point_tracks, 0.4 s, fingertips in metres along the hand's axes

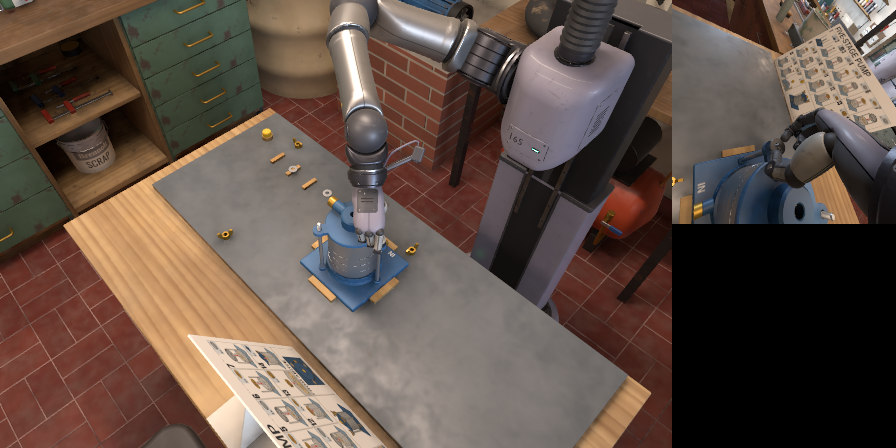R 75 30 908, 14 57 81, -11 82 -56, 9, tips 15 23 91, 16 52 91, 5 37 54, -9 36 48. Base. Camera 1755, -3 -62 -78
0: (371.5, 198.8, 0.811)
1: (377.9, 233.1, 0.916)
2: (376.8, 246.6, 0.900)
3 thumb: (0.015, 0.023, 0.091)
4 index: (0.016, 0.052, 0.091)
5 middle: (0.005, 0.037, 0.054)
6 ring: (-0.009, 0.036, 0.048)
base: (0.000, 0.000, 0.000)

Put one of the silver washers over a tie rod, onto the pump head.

0: (371.3, 203.0, 0.819)
1: (377.4, 238.6, 0.921)
2: (376.7, 248.0, 0.910)
3 thumb: (0.015, 0.027, 0.090)
4 index: (0.016, 0.047, 0.089)
